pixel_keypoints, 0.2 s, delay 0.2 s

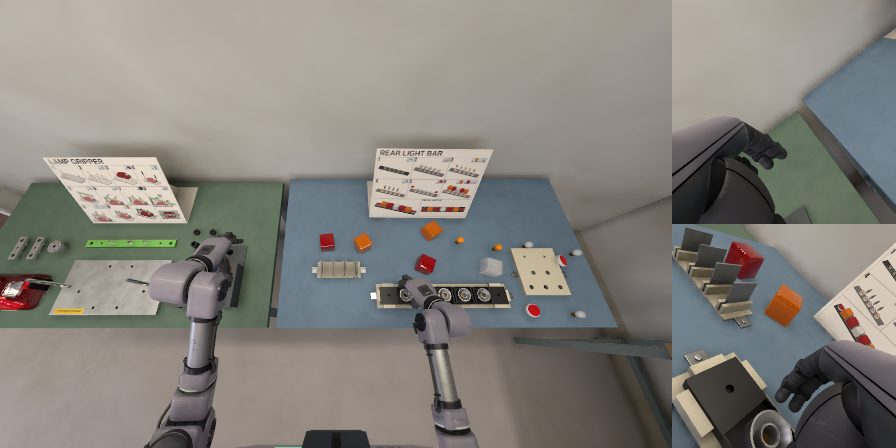R 257 254 809, 0 41 91, -34 -86 39, 51, tips 15 13 124, 23 80 125, 5 80 125, -11 40 66, -27 37 59. L -309 105 677, 0 41 91, 0 91 -41, 96, tips 15 12 123, 26 -105 124, 5 -106 125, -16 -106 122, -40 -102 103. Base. Head 0 66. Camera 892, 0 -41 -91

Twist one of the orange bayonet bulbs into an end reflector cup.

R584594469575615475567589471t500500500i500500500m500500500r500500500l500500500 Lt500500500i500500500m500500500 B500500500
